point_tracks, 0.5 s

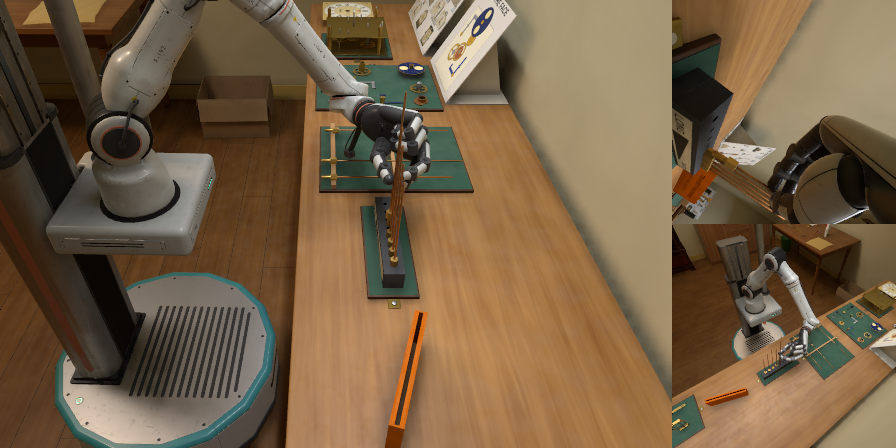R 113 -88 969, -18 65 -74, 98 14 -12, 0, tips 21 56 176, 34 75 178, 8 76 177, -15 60 80, -31 60 73. Base. Camera 743, 1 -74 -67
0: (399.8, 143.8, 1.058)
1: (389.2, 176.5, 0.970)
2: (399.7, 177.8, 0.968)
3: (0.021, 0.056, 0.176)
4: (0.034, 0.075, 0.178)
5: (0.008, 0.076, 0.177)
6: (-0.015, 0.060, 0.080)
7: (-0.031, 0.060, 0.073)
base: (0.000, 0.000, 0.000)

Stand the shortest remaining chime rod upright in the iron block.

0: (399.0, 145.6, 1.063)
1: (388.3, 179.0, 0.976)
2: (398.7, 180.1, 0.973)
3: (0.022, 0.068, 0.172)
4: (0.032, 0.069, 0.176)
5: (0.008, 0.071, 0.175)
6: (-0.015, 0.061, 0.079)
